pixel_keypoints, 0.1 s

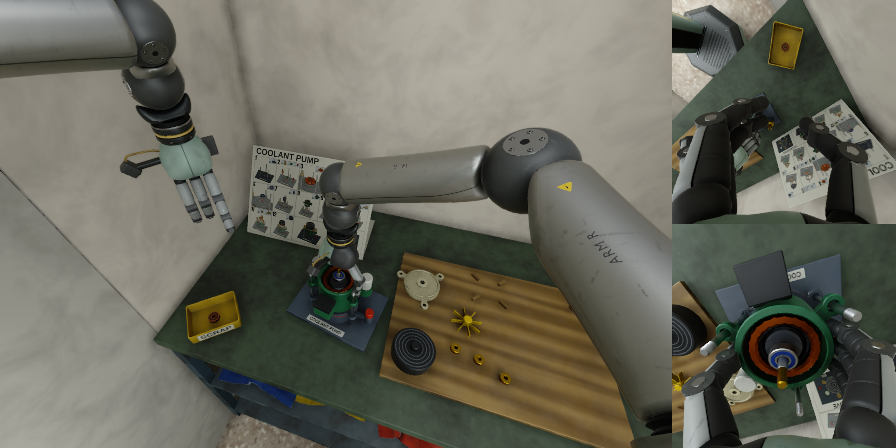R 6 140 755, -2 72 69, -79 -44 43, 96, tips 0 -57 145, 23 52 147, 0 57 147, -23 52 147. L -260 -40 591, 0 71 71, -51 -61 61, 35, tips 0 27 145, 23 -26 146, 0 -26 146, -23 -103 129. Base. Head -1 45. Camera 1617, 0 -70 -71

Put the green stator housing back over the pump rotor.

R504535498518597503486566494t500511500i500494501m500494501r500494501 L347389498t500500500i500500500m500500500r500500500 B500500500
